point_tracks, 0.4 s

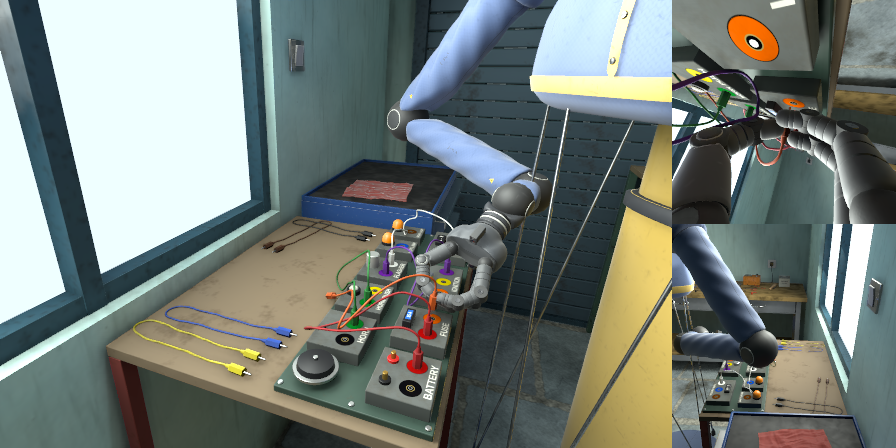R 175 136 717, -67 68 -29, 70 45 -55, 0, tips 0 -11 160, 15 0 157, -15 16 163. Base. Camera 453, 1 -93 -36
0: (470.9, 251.5, 0.752)
1: (428.2, 295.5, 0.722)
2: (437.5, 301.7, 0.711)
3: (0.000, -0.011, 0.160)
4: (0.015, 0.000, 0.157)
5: (-0.015, 0.016, 0.163)
base: (0.000, 0.000, 0.000)

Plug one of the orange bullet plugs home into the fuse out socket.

0: (470.7, 254.2, 0.753)
1: (428.1, 298.3, 0.723)
2: (437.6, 304.7, 0.712)
3: (0.000, 0.001, 0.152)
4: (0.015, -0.003, 0.156)
5: (-0.015, -0.001, 0.154)
